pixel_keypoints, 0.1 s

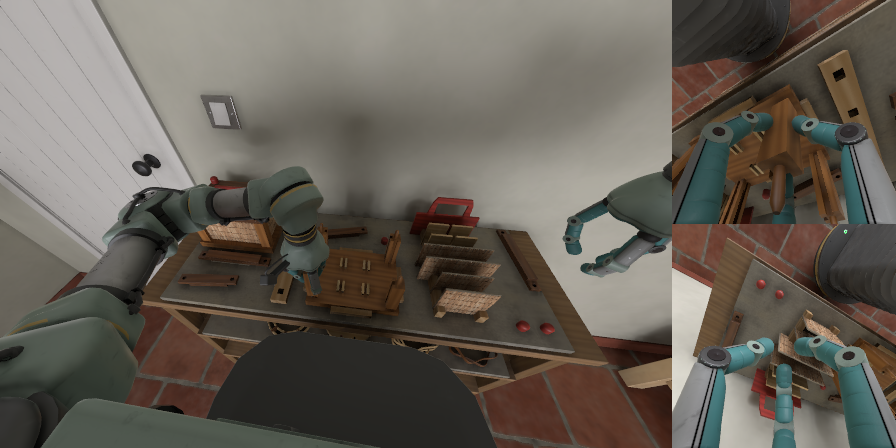R 418 55 367, 0 70 72, -99 -10 9, 26, tips 0 -21 146, 18 10 146, -18 10 146. L -57 125 513, 4 70 71, -99 -6 12, 24, tips 0 18 145, 19 -11 146, -18 -9 146. Base. Camera 568, 0 -70 -72

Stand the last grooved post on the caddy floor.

R830465501770551500735546501t500500500i500500500m500500500 L467532508468580505481582508t500495497i485505494m516504493 B500500500
